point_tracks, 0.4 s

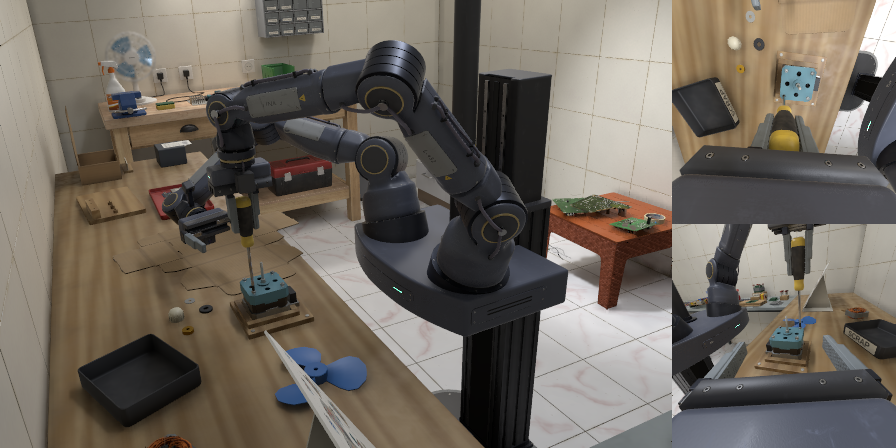R -250 34 1290, 65 33 -69, -76 29 -59, 110. L -176 0 1102, 5 92 38, 90 -21 39, 29. Base. Camera 640, -5 -92 -38
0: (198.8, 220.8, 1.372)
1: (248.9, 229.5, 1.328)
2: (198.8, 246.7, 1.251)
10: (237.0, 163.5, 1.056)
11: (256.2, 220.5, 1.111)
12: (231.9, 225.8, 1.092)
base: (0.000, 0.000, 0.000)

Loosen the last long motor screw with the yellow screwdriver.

0: (198.7, 220.7, 1.372)
1: (248.8, 229.4, 1.328)
2: (198.8, 246.6, 1.252)
10: (236.8, 165.0, 1.056)
11: (246.0, 222.6, 1.111)
12: (242.2, 226.6, 1.093)
